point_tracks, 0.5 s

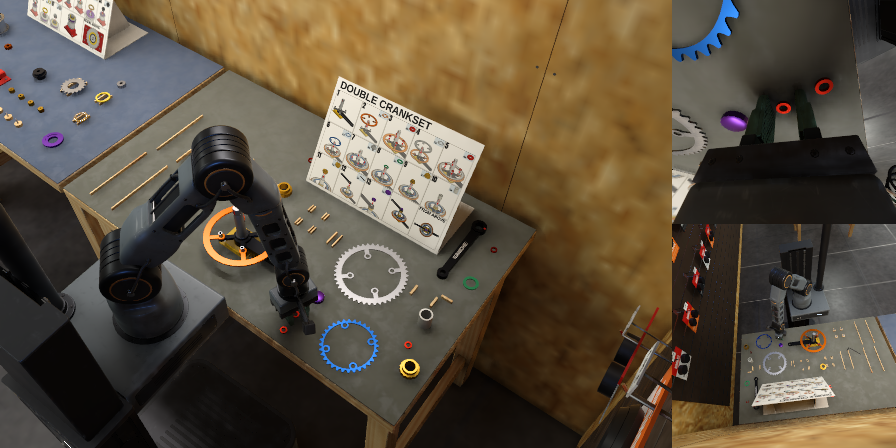R -94 207 1457, 0 63 78, -84 42 -34, 28. Base. Camera 1273, 0 -63 -78
0: (291.7, 283.3, 1.364)
1: (303.4, 307.3, 1.465)
2: (285.6, 316.8, 1.449)
base: (0.000, 0.000, 0.000)

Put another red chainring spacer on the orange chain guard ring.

0: (291.8, 283.4, 1.364)
1: (298.4, 310.0, 1.460)
2: (290.9, 314.0, 1.454)
